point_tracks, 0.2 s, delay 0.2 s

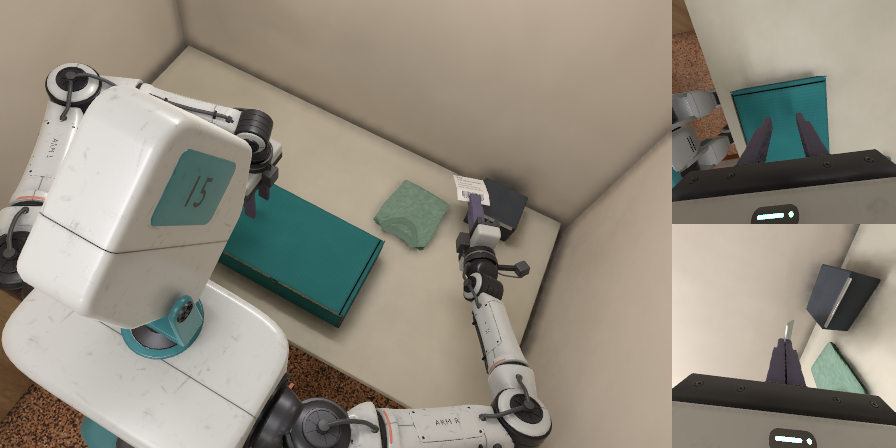R 319 -53 1214, 11 -72 69, -14 67 72, 0. L -175 -46 1167, -11 47 88, 48 -75 46, 45. Base. Camera 1179, 11 -47 -88
0: (477.0, 238.1, 1.131)
1: (474.7, 196.7, 1.206)
2: (471.7, 203.0, 1.221)
10: (254.8, 172.4, 1.062)
11: (264.2, 191.7, 1.182)
12: (248.2, 212.9, 1.153)
base: (0.000, 0.000, 0.000)

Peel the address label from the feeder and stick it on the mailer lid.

0: (454.7, 236.5, 1.130)
1: (441.3, 192.1, 1.196)
2: (438.8, 199.2, 1.214)
10: (254.7, 172.6, 1.062)
11: (264.1, 191.8, 1.182)
12: (248.1, 213.0, 1.153)
